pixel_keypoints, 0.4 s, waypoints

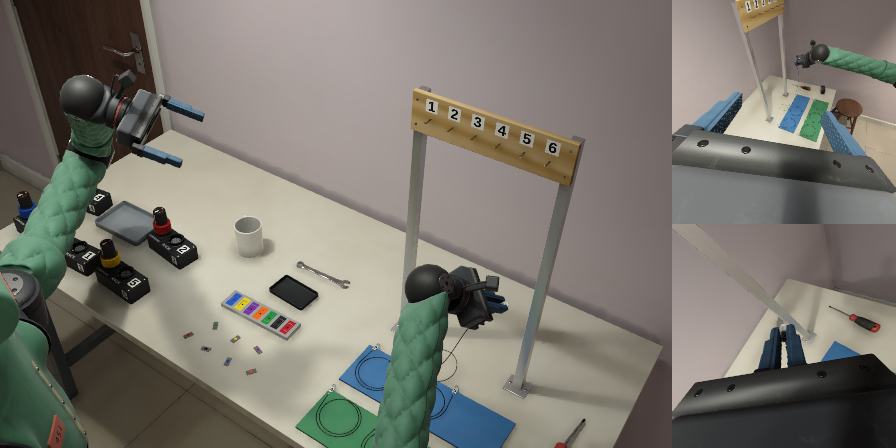R 324 160 1449, 75 21 63, 20 84 -51, 9. L -290 -167 1418, 93 35 10, -25 80 -54, 110. Camera 1402, 0 -77 -63

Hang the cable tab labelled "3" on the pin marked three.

R612571464649544465655556469 L293337500339408500363335500
